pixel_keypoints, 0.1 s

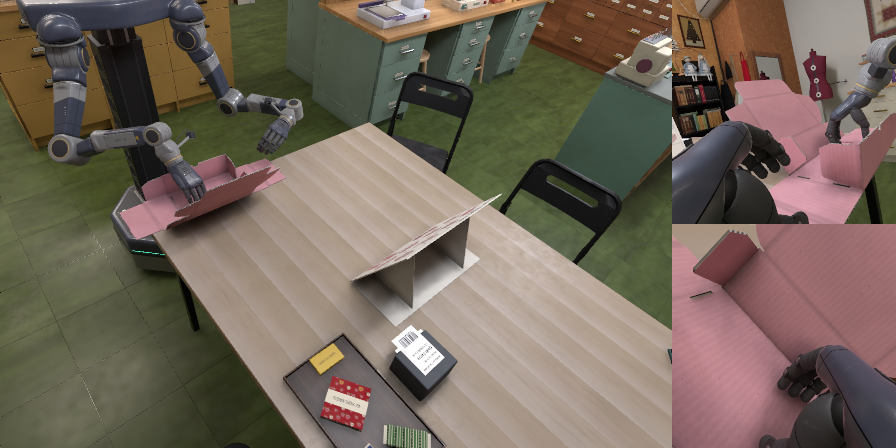R -483 -93 1381, -11 69 71, 81 48 -34, 50, tips 15 14 124, 21 79 125, 4 79 125, -12 80 121, -28 82 109. L -283 -286 1519, -58 82 2, -14 -13 98, 50, tips 15 -14 124, 21 -79 125, 4 -80 125, -12 -80 121, -27 -82 110. Base. Camera 992, 11 -69 -71

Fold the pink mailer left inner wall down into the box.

R354421507352453508368469506t501496501i500500500m500501501 L445346506428387503426384510i500500500m500501500r500501500l500500500 B500500500
